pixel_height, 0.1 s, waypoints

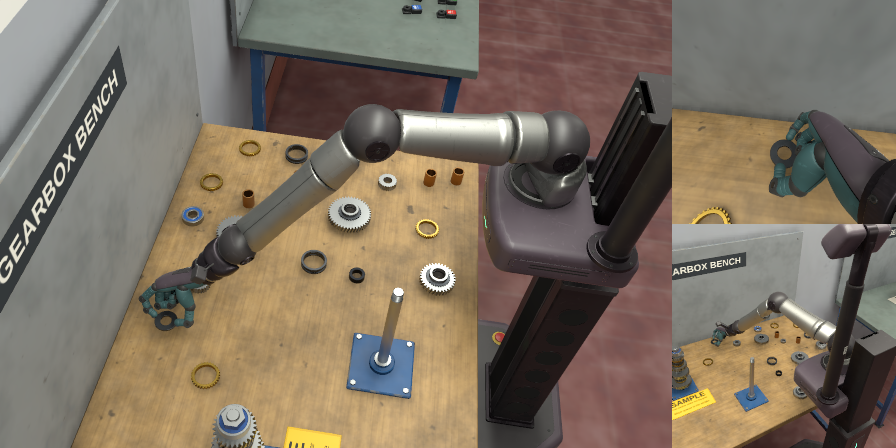R -272 1194 733, -18 85 -50, -94 0 34, 25, tips 17 19 107, 16 74 108, 7 44 63, -10 42 57, -22 42 51. Base. Camera 1236, 5 76 65, 100 -6 0

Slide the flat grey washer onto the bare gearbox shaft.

R190309113500480500485t500507498i501493498m500500500r500500500l500500500 B500500500
